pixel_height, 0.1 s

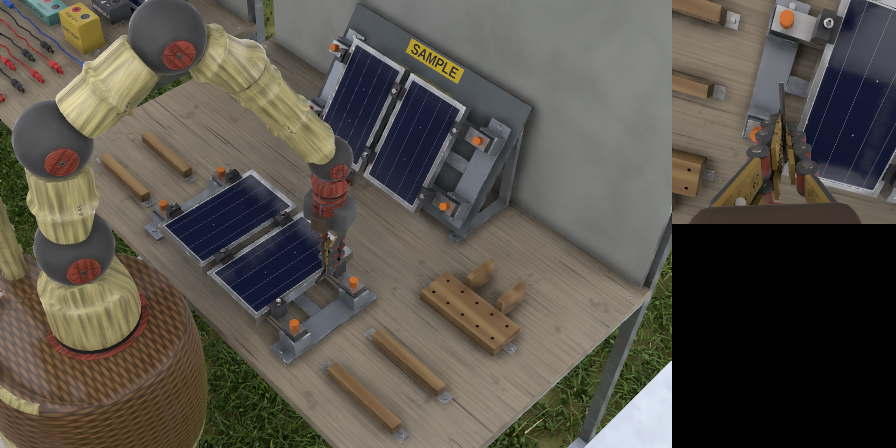R -13 1344 1165, -1 100 0, -88 -1 48, 3. Base. Camera 1475, 0 73 69, 100 0 0

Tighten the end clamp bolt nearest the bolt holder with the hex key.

R329260131500500500497 B500500500
